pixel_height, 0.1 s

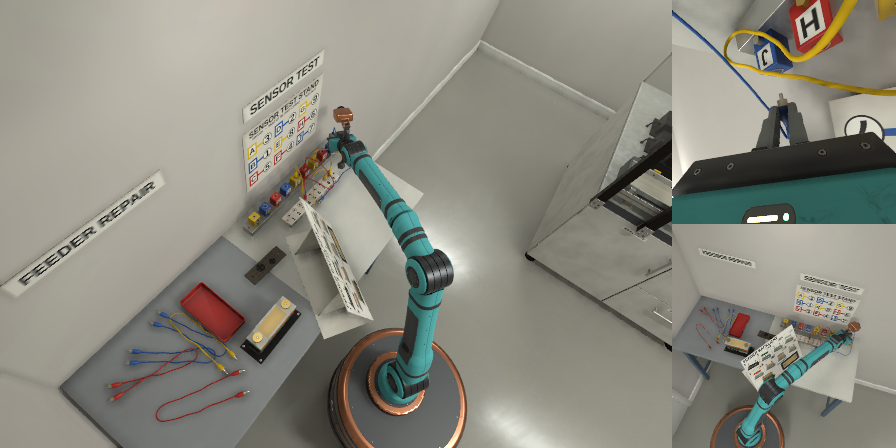R 169 1208 1165, -30 49 82, -94 0 -34, 12. Camera 1339, 13 85 51, 99 -15 0

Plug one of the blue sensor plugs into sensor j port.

R332138113500500500488
